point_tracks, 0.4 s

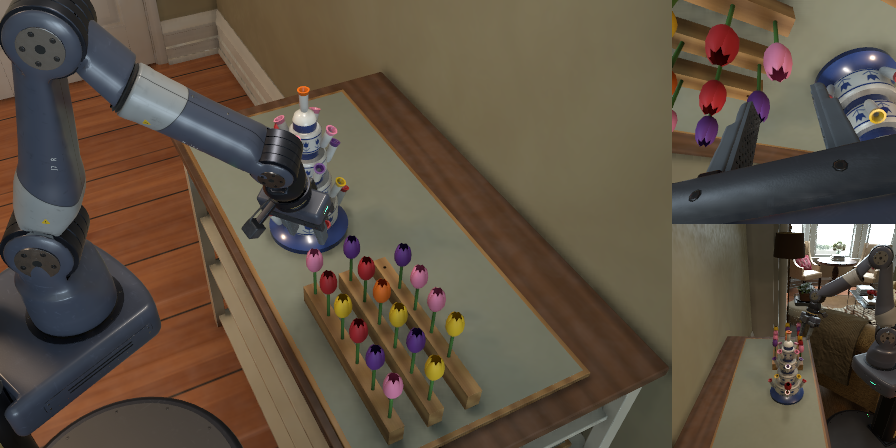R -49 14 1197, 17 48 86, -90 -28 34, 46. Base. Camera 1075, 0 -71 -70
0: (291.1, 194.8, 1.094)
1: (323.7, 236.6, 1.186)
2: (289.9, 225.6, 1.208)
base: (0.000, 0.000, 0.000)

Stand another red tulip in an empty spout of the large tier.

0: (348.0, 229.4, 1.088)
1: (373.9, 260.8, 1.190)
2: (337.3, 252.0, 1.205)
